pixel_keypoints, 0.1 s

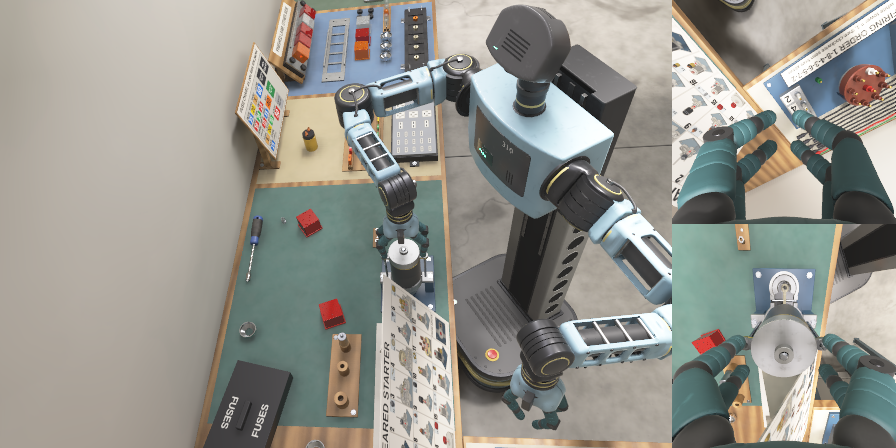R 168 58 1332, 16 59 79, 99 -5 -16, 78, tips 18 -47 131, 19 47 131, -19 47 131, -19 -47 131. L 361 342 979, 18 69 70, 77 35 -53, 15, tips 19 16 131, 19 -16 131, -19 -15 131, -19 15 131. Base. Camera 2124, -16 -58 -80

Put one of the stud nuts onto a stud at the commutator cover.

R562480482544525484587523483t500500500i500500500m500500500r500500500 L700729500703783501687770498t500501499i500500500m500500500r500500500 B500500500
